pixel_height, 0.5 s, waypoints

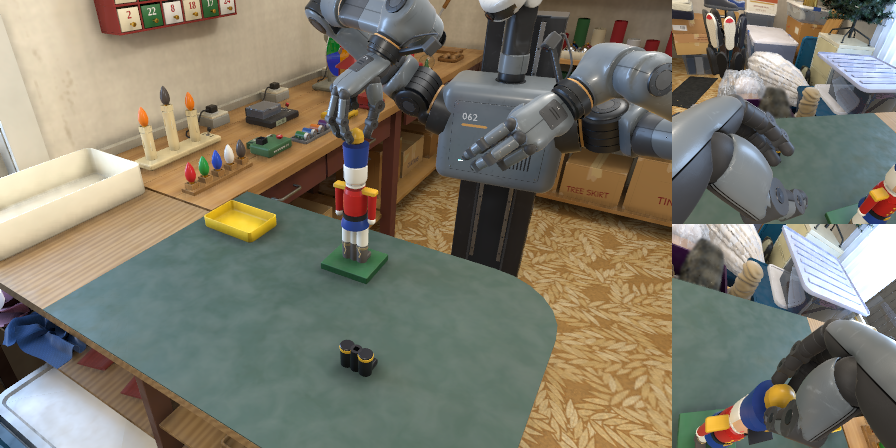R 34 308 842, 1 100 0, -92 1 -40, 22, tips 17 27 123, 25 65 125, 6 66 125, -13 40 58. L 227 301 725, -61 71 36, 52 1 85, 36, tips 17 -21 124, 26 -73 125, 6 -73 125, -13 -40 67. Camera 604, -1 51 86, 100 1 0

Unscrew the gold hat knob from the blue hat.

R356131295499374500485t501513496i499491498m500492498r500501499 L479151303500500500501t500500500i500500500m500500500r500500500
